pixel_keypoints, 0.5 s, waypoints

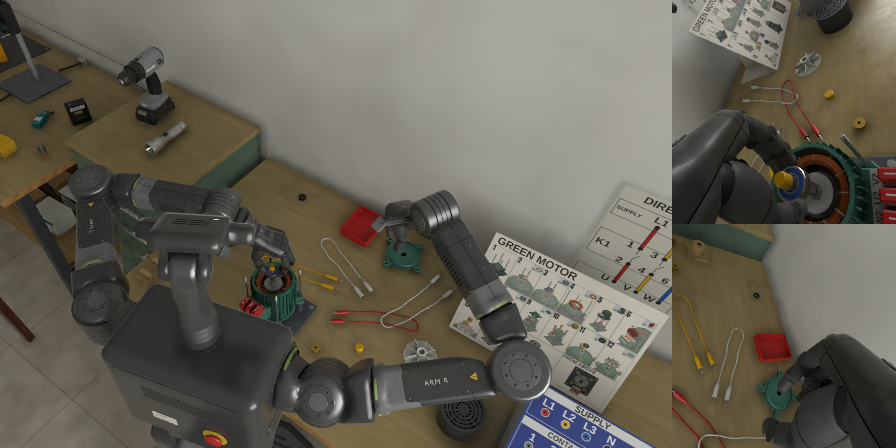R 130 35 1144, -5 66 75, -28 -73 63, 16, tips 15 25 125, 16 69 126, 7 43 74, -10 41 66, -21 39 60. L -154 112 1251, -4 66 75, -100 -8 2, 29, tips 15 -20 124, 24 -64 125, 7 -64 125, -10 -42 57, -22 -41 52. Base. Camera 1225, 5 -66 -75

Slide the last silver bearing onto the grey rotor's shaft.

R564467500559533498552511502t500500500i500500500m500500500r500500500l500500500 L434532520430576518444577519t501492499i499505499m500503499r500500500l501501501
